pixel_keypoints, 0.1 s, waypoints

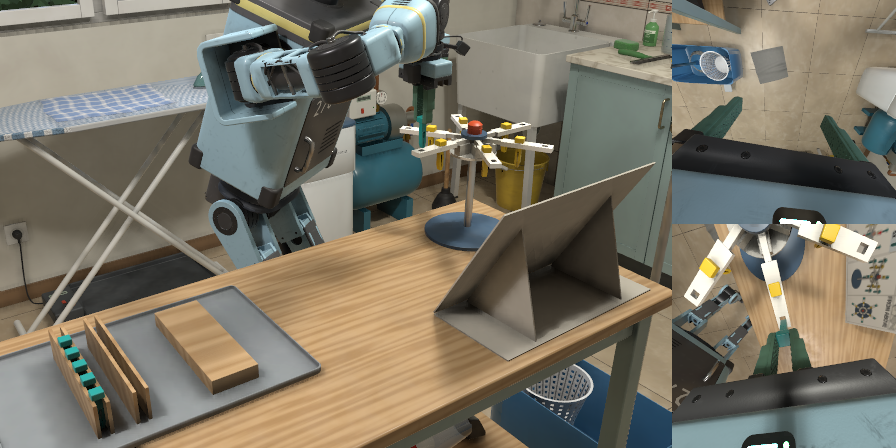R 181 -224 1554, 1 90 43, 57 35 -74, 17. L 279 -442 2202, 1 91 42, -41 -38 83, 110. Base. Camera 770, 0 -91 -42

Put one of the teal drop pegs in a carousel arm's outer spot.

R587256503581339501589344504 L595213500 B500500500
